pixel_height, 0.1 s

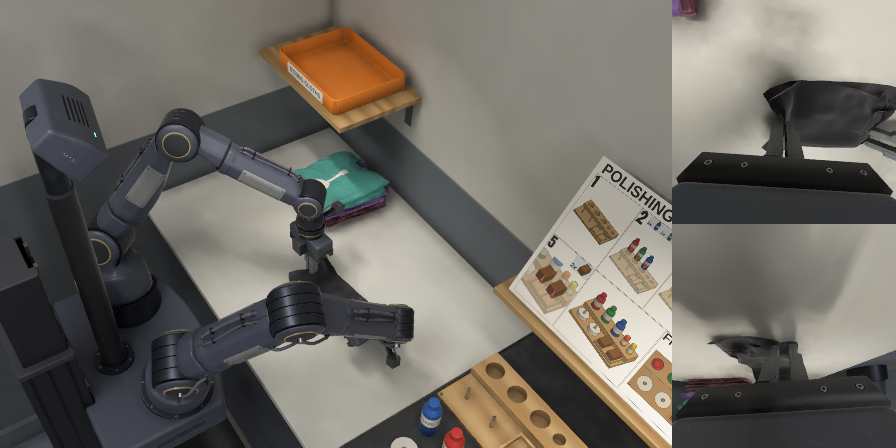R 66 1385 1020, -43 74 51, -77 0 -64, 13. L -20 1351 1170, 2 100 -3, 62 -4 -79, 3. Base. Camera 1404, 2 72 70, 100 -3 0

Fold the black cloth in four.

R346325018500500500500 L315266063501499502497 B500500500
